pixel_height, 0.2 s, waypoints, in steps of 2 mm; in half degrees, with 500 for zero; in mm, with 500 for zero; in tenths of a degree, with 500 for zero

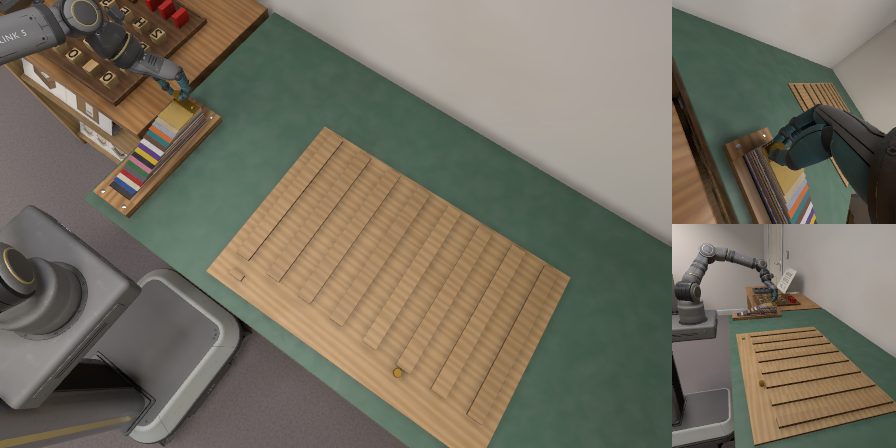R -309 753 568, -1 100 1, 98 1 -18, 9, tips 13 29 104, 18 50 105, 4 51 106. Base. Camera 1702, 4 94 34, 100 -4 0

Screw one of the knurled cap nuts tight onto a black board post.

R175091473498598500491t501510497i500494498m500497498 B500501500
